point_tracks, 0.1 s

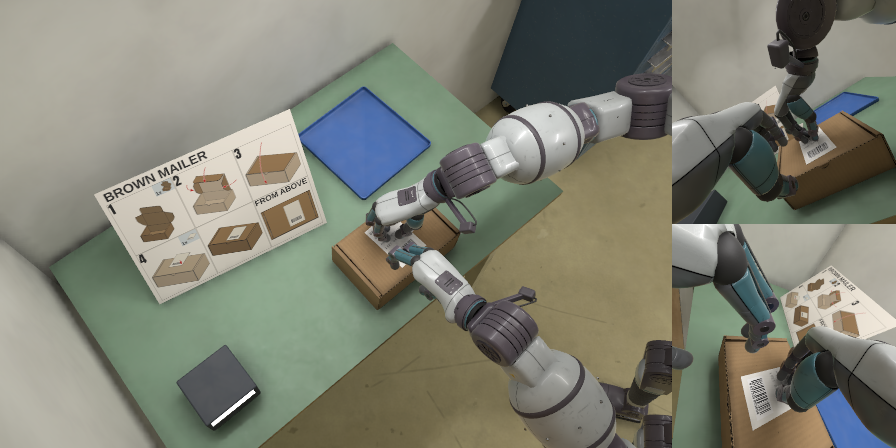R 124 20 1265, -1 44 90, -100 -1 -1, 8, tips 21 45 152, 30 73 154, 6 73 154. L 156 102 1173, -30 11 95, 62 78 11, 56, tips 21 -20 153, 30 -97 154, 6 -97 154. Base. Camera 1245, -1 -45 -90
0: (398.4, 205.9, 1.158)
1: (398.9, 232.2, 1.265)
2: (386.0, 232.1, 1.265)
3: (0.021, 0.045, 0.152)
4: (0.030, 0.073, 0.154)
5: (0.006, 0.073, 0.154)
10: (441.3, 272.1, 1.059)
11: (424.5, 288.6, 1.177)
12: (401.4, 259.1, 1.169)
13: (0.021, -0.020, 0.153)
14: (0.030, -0.097, 0.154)
15: (0.006, -0.097, 0.154)
base: (0.000, 0.000, 0.000)

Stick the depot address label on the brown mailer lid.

0: (404.6, 213.1, 1.157)
1: (405.6, 238.8, 1.264)
2: (391.6, 238.7, 1.264)
3: (0.022, 0.043, 0.153)
4: (0.030, 0.074, 0.154)
5: (0.006, 0.074, 0.154)
10: (434.5, 285.8, 1.035)
11: (419.1, 302.7, 1.154)
12: (391.8, 267.4, 1.143)
13: (0.021, -0.013, 0.153)
14: (0.030, -0.103, 0.154)
15: (0.006, -0.103, 0.154)
